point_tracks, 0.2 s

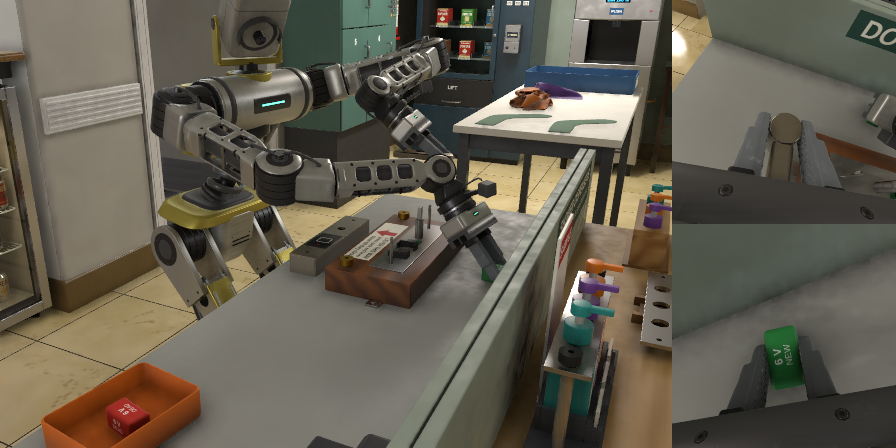R 294 82 1148, 52 84 -12, -61 27 -75, 28. L 233 -138 1338, 74 67 -4, -34 32 -88, 27. Base. Camera 493, 0 -94 -34
0: (461.0, 212.7, 1.162)
1: (502.6, 264.2, 1.166)
2: (491.5, 272.8, 1.130)
10: (402.7, 120.3, 1.343)
11: (442.9, 160.5, 1.317)
12: (447.1, 155.4, 1.359)
base: (0.000, 0.000, 0.000)

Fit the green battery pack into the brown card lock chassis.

0: (461.0, 212.6, 1.162)
1: (499.3, 266.6, 1.156)
2: (494.7, 270.1, 1.141)
10: (402.6, 120.1, 1.343)
11: (444.0, 158.8, 1.329)
12: (445.8, 156.6, 1.347)
